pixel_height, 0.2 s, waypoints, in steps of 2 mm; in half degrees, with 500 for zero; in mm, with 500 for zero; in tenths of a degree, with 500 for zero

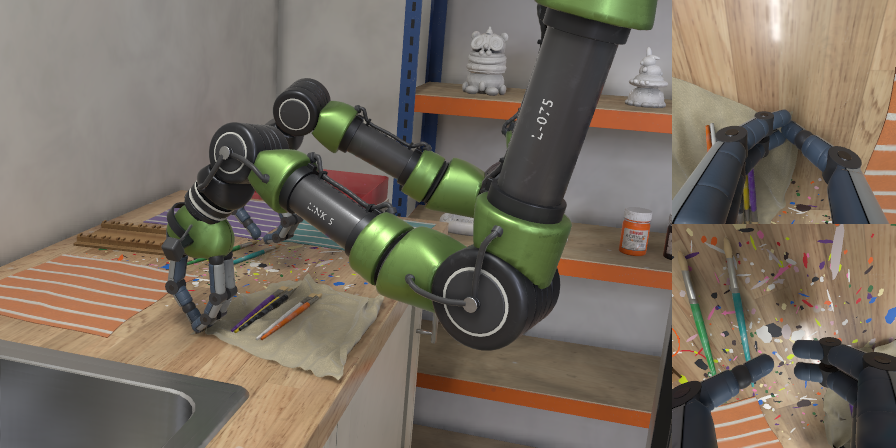R -100 373 1222, 2 100 -2, 85 -3 -52, 16, tips 0 -18 129, 12 16 131, -12 16 131. L -158 399 952, 1 100 -1, -93 2 37, 0, tips 0 6 146, 12 -2 148, -12 -4 148. Base. Camera 1330, 1 27 96, 100 -5 0

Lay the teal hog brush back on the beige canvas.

R256238473501504501500t500500500i500500500m500499500 L200316466t500482491i500515492m500516493
